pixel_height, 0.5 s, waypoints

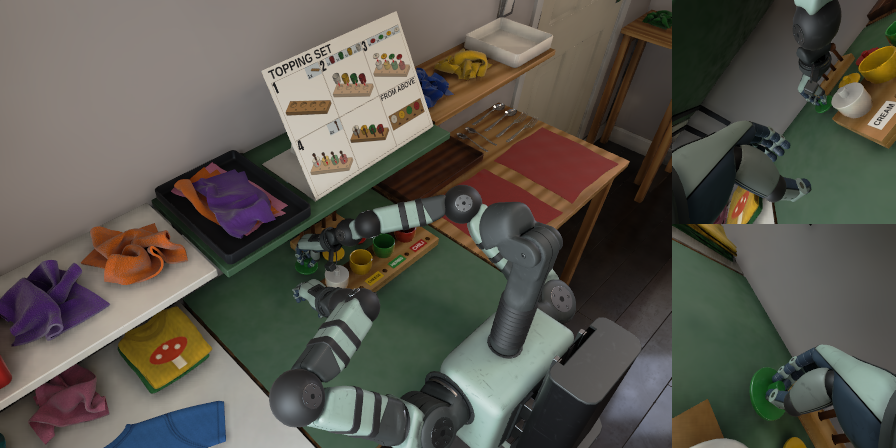R -92 1121 1037, -15 99 7, -88 -16 45, 9, tips 13 28 104, 17 49 105, 3 50 105, -10 44 102. L -62 1031 819, -15 97 21, 59 26 -77, 45, tips 13 -11 105, 18 -68 105, 3 -68 105, -10 -69 102. Base. Camera 1165, -1 69 73, 100 1 0

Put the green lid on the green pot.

R316248093505502511491t501510497i500493498m500496499r500501500 L313304134500500500499t500501500i500500500m500499500r500500500 B500500500
